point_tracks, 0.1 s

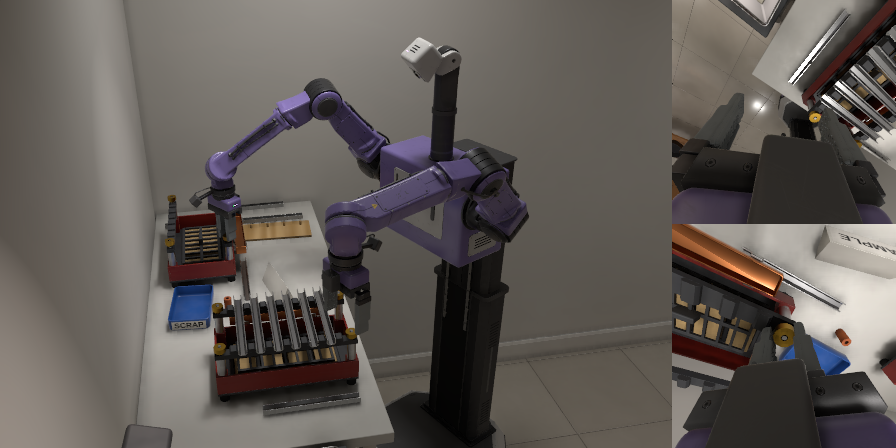R -315 29 1986, 1 89 46, 74 30 -61, 25. L 20 186 1404, 1 89 46, -59 -37 72, 94. Base. Camera 1975, -1 -89 -46
0: (222.7, 195.4, 1.931)
1: (221.4, 230.7, 2.000)
2: (231.4, 235.5, 1.972)
10: (344.7, 263.6, 1.349)
11: (328.6, 301.5, 1.445)
12: (362.2, 327.2, 1.363)
base: (0.000, 0.000, 0.000)

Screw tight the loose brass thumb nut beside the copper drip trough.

0: (222.7, 195.5, 1.931)
1: (224.6, 231.8, 1.993)
2: (228.0, 234.4, 1.979)
10: (344.6, 263.6, 1.349)
11: (328.6, 301.5, 1.445)
12: (362.2, 327.3, 1.363)
